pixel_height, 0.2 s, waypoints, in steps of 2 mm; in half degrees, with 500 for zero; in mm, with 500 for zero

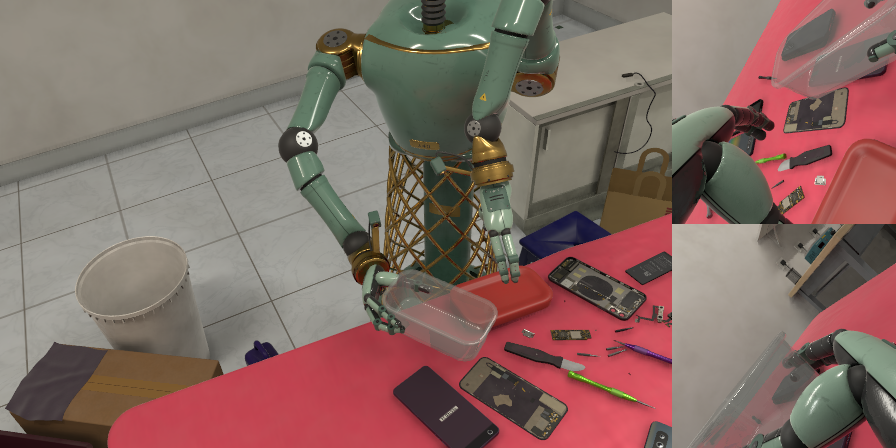R 42 715 633, 79 -13 -60, -60 0 -80, 73, tips 11 -2 105, 17 86 105, 3 82 106. L 185 696 711, 11 99 -3, -7 4 100, 81, tips 13 24 96, 17 -102 96, 3 -103 97. Camera 1524, -7 65 76, 99 10 0

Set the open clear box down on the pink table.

R411304404500500500485t502537497i499482503m502480498 L493242429496515505500t500499500i500500500m500500500
